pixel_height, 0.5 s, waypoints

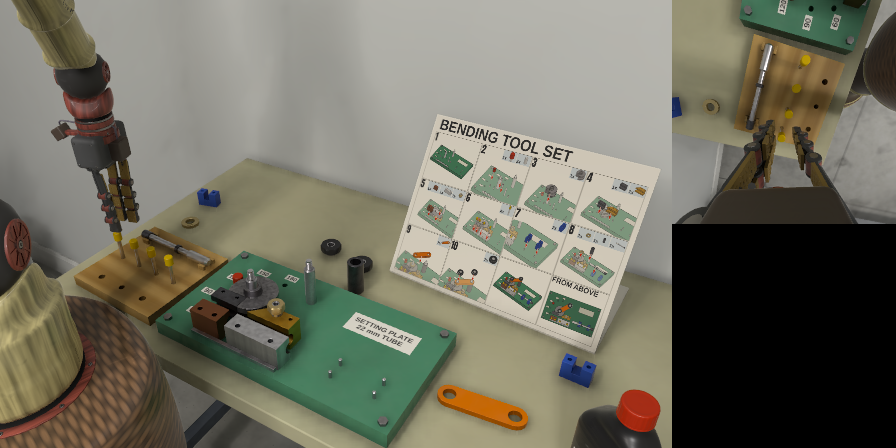R -423 630 991, 1 100 -2, -28 -1 -96, 27. Base. Camera 754, -2 55 83, 100 3 0

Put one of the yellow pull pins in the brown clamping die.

R115216120502497501500 B500500500
